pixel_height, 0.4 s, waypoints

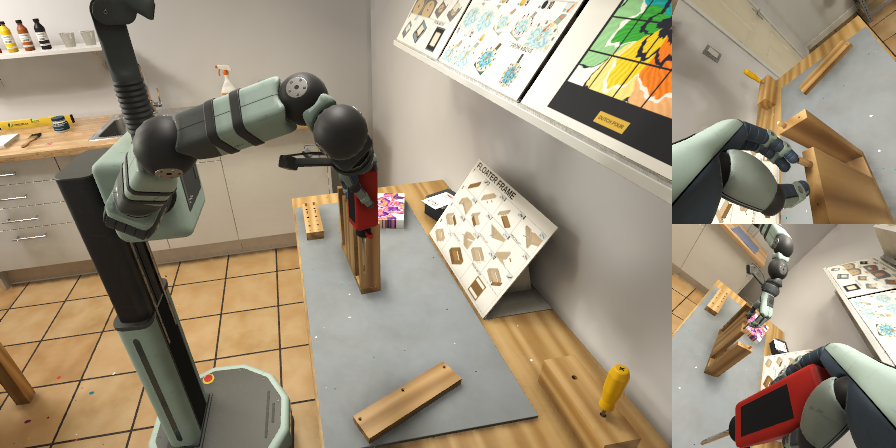R 11 343 644, 3 99 15, 26 -15 95, 25, tips -17 18 97, 17 51 103, 6 61 105, -12 60 102. L 9 543 1014, 0 100 -1, -61 1 79, 19, tips 13 -23 104, 20 -54 105, 6 -56 105, -8 -34 56. Base. Camera 816, -3 53 85, 100 7 0

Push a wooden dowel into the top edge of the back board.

R355195474500500500485t524546482i500479489m499485494r502490497 L351199264501500501501t500500500i500497501m500500500r500500500 B500500500
